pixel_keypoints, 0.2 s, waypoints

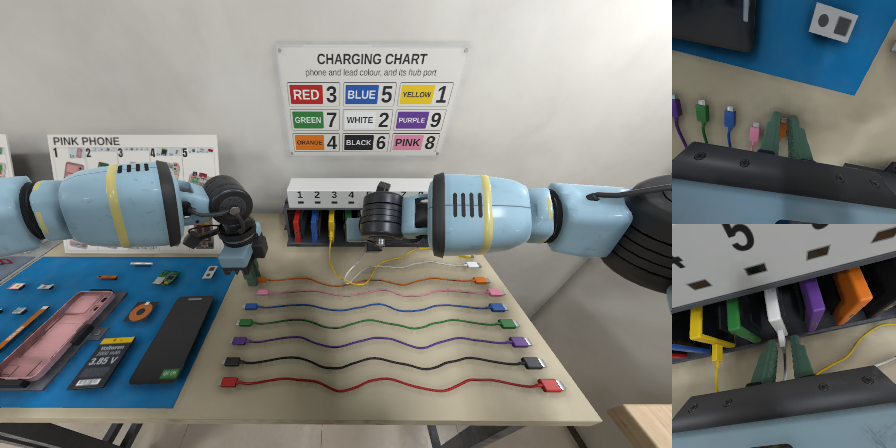R 80 37 573, 1 23 97, 100 0 -1, 20. L -190 124 518, 0 80 60, 0 -60 80, 12. Base. Head 0 37. Camera 425, 0 -80 -61

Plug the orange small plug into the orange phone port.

R538506429522521444539520444 L404520501418573492416583510 B500500500
